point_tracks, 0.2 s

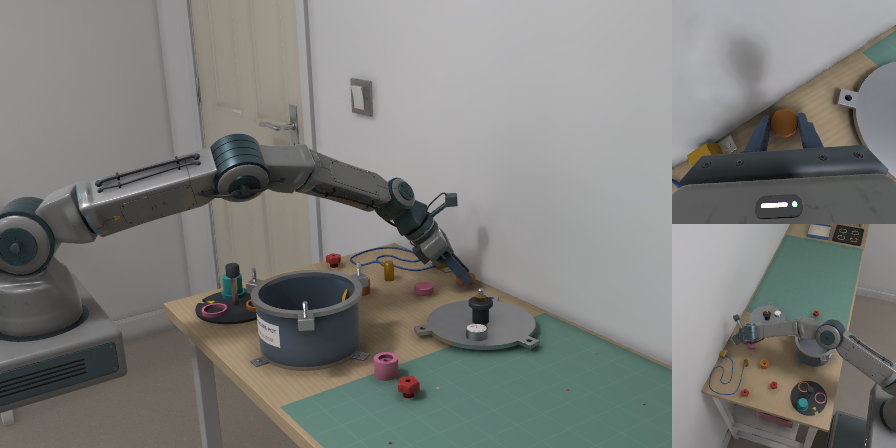R 267 104 1633, 68 69 24, 2 31 -95, 39. Camera 645, -5 -95 -31
0: (425.6, 233.4, 1.605)
1: (460.8, 268.0, 1.661)
2: (465.8, 278.4, 1.606)

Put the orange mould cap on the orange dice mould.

0: (423.0, 224.7, 1.598)
1: (458.6, 260.0, 1.653)
2: (463.3, 269.5, 1.601)
